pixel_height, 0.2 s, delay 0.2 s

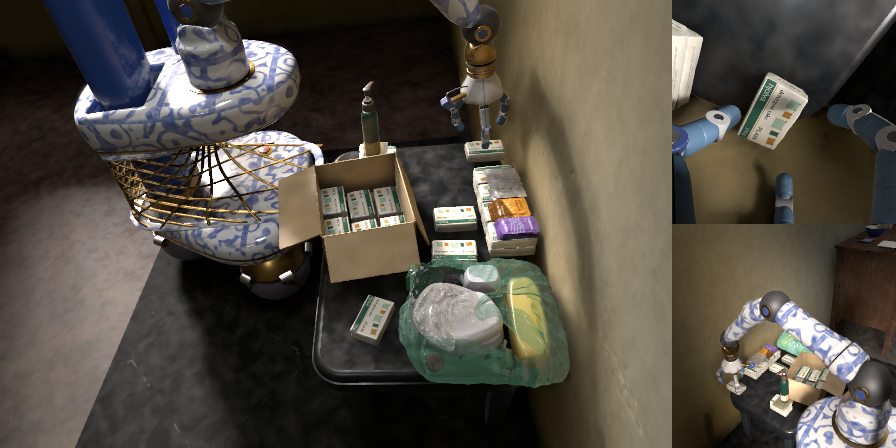R 245 713 960, 8 100 0, 6 -1 100, 88, tips 0 -52 146, 45 26 146, -45 26 147. Base. Camera 777, -10 71 70, 99 13 0

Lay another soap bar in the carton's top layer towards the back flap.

R481130059500500499501t500500500i500500500m500500500 B500500500
